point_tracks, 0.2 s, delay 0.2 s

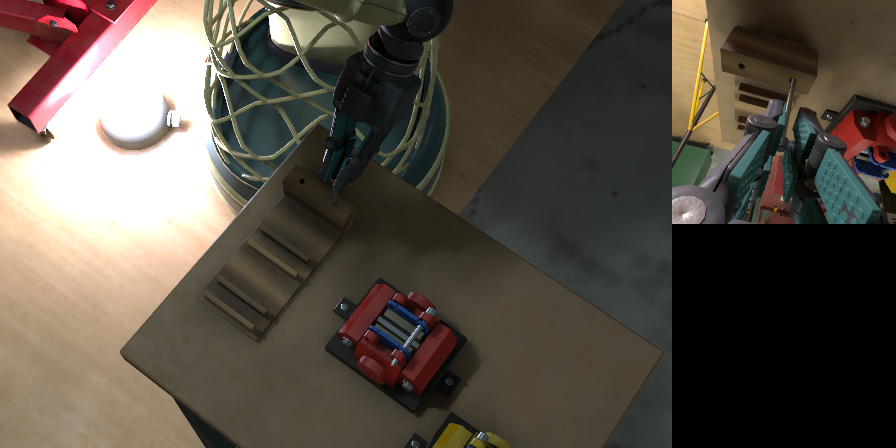R 9 -71 1224, -33 74 58, 79 55 -26, 10. Camera 1226, -1 -40 -92
0: (377.0, 85.7, 1.154)
1: (332.5, 159.3, 1.227)
2: (352.0, 172.5, 1.220)

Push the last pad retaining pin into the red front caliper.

0: (394.1, 74.5, 1.137)
1: (358.9, 156.0, 1.208)
2: (367.7, 165.3, 1.196)
